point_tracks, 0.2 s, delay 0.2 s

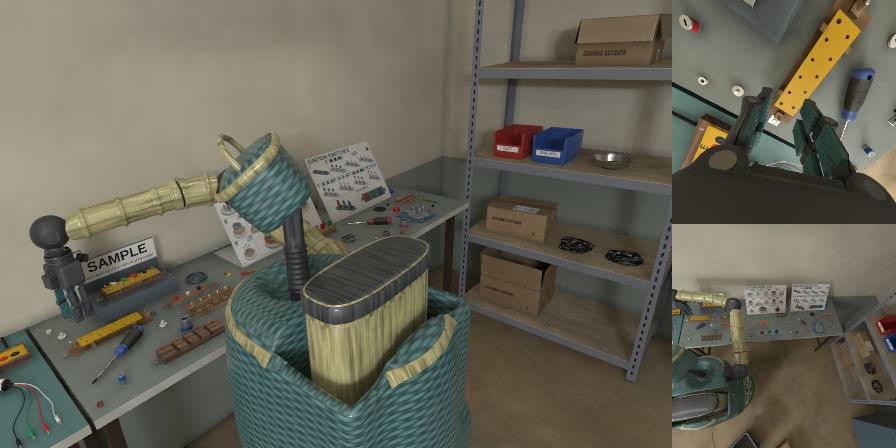R -697 234 1181, 7 92 38, 89 11 -44, 38. Base. Camera 735, -6 -92 -39
0: (63.0, 270.5, 1.135)
1: (69.9, 307.6, 1.194)
2: (83.5, 311.9, 1.168)
base: (0.000, 0.000, 0.000)

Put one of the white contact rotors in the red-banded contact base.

0: (46.5, 273.2, 1.174)
1: (53.4, 308.8, 1.233)
2: (66.4, 313.2, 1.208)
